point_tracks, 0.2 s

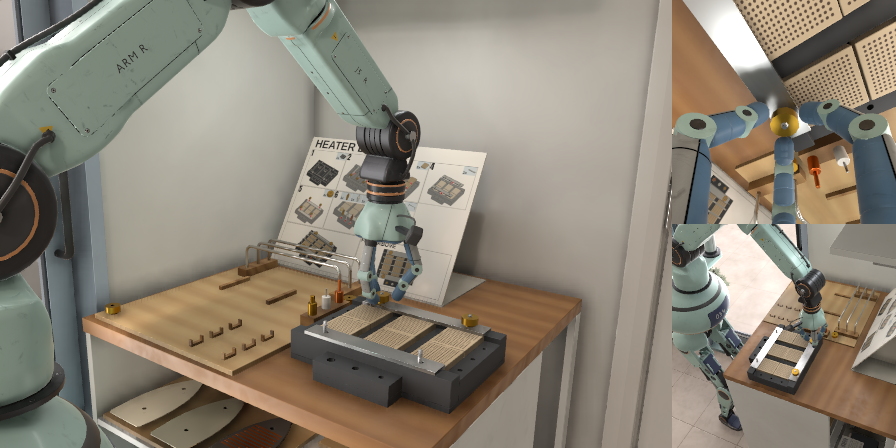R 74 108 992, -2 97 24, -99 -4 10, 30, tips 0 -23 147, 20 12 147, -20 12 147. Base. Camera 405, 2 -97 -24
0: (384.0, 217.4, 0.963)
1: (397.0, 291.1, 0.989)
2: (365.7, 289.5, 0.994)
3: (0.000, -0.023, 0.147)
4: (0.020, 0.012, 0.147)
5: (-0.020, 0.012, 0.147)
base: (0.000, 0.000, 0.000)

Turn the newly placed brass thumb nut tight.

0: (384.2, 217.5, 0.963)
1: (392.3, 288.9, 1.000)
2: (370.2, 291.8, 0.984)
3: (0.000, -0.018, 0.147)
4: (0.016, 0.009, 0.147)
5: (-0.015, 0.009, 0.147)
